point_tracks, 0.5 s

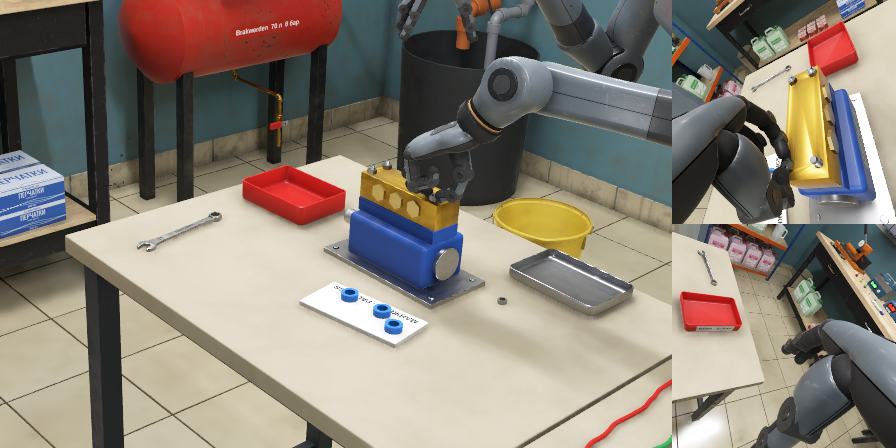R 178 -334 1959, -5 90 43, -100 -6 0, 96, tips 17 -13 122, 29 106 123, 6 107 125, -18 107 121. L 137 -34 1599, -4 90 43, 93 20 -32, 0, tips 14 -34 107, 25 -56 109, 6 -44 67, -13 -41 59. Base. Camera 787, 5 -90 -43
0: (443.5, -36.7, 1.908)
1: (470.1, 34.0, 1.959)
2: (403.9, 30.0, 1.959)
3: (0.017, -0.013, 0.122)
4: (0.029, 0.106, 0.123)
5: (0.006, 0.107, 0.125)
6: (-0.018, 0.107, 0.121)
10: (437.9, 119.8, 1.547)
11: (437.6, 200.4, 1.595)
12: (424.2, 197.8, 1.602)
13: (0.014, -0.034, 0.107)
14: (0.025, -0.056, 0.109)
15: (0.006, -0.044, 0.067)
16: (-0.013, -0.041, 0.059)
base: (0.000, 0.000, 0.000)

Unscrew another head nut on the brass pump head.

0: (443.6, -36.9, 1.908)
1: (470.1, 33.8, 1.959)
2: (404.0, 29.8, 1.960)
10: (440.2, 120.0, 1.547)
11: (440.6, 198.8, 1.601)
12: (424.4, 199.1, 1.597)
13: (0.014, -0.031, 0.107)
14: (0.025, -0.060, 0.109)
15: (0.006, -0.044, 0.068)
16: (-0.013, -0.041, 0.060)
